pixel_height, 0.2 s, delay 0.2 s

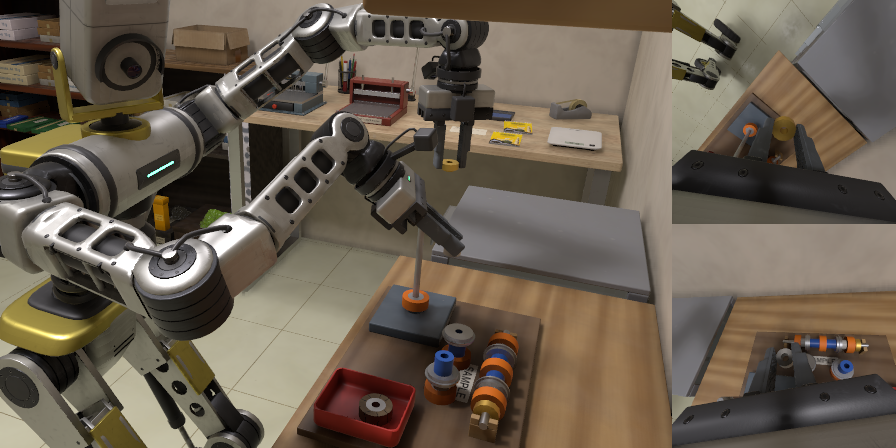R 168 365 757, 76 64 -8, -10 0 -100, 22. L 196 319 971, 0 100 0, 99 0 14, 29. Base. Camera 554, 1 41 91, 100 -2 0

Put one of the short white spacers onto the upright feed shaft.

R433188244500500500478 L449159235500500500471 B500500500
